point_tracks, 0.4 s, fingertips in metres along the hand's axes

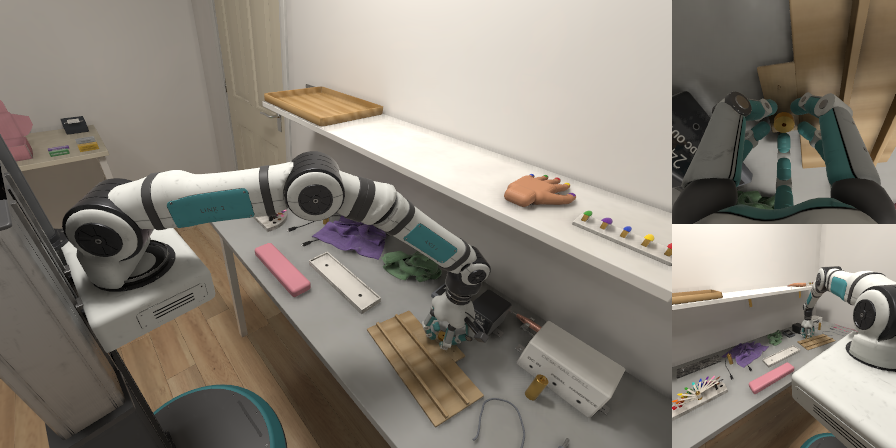R 290 300 860, -4 82 57, -83 -35 44, 37, tips 0 -27 146, 26 -9 147, 15 21 147, -15 21 147, -25 -9 147. Base. Camera 745, 4 -82 -57
0: (453.6, 303.7, 0.792)
1: (452.8, 339.2, 0.847)
2: (432.1, 328.7, 0.873)
3 thumb: (0.000, -0.027, 0.146)
4 index: (0.026, -0.009, 0.147)
5 middle: (0.015, 0.021, 0.147)
6 ring: (-0.015, 0.021, 0.147)
7 little: (-0.025, -0.009, 0.147)
base: (0.000, 0.000, 0.000)

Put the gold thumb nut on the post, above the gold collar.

0: (453.5, 303.8, 0.792)
1: (451.0, 338.4, 0.849)
2: (433.7, 329.6, 0.870)
3 thumb: (0.000, -0.024, 0.146)
4 index: (0.021, -0.007, 0.147)
5 middle: (0.013, 0.018, 0.147)
6 ring: (-0.013, 0.018, 0.147)
7 little: (-0.020, -0.007, 0.147)
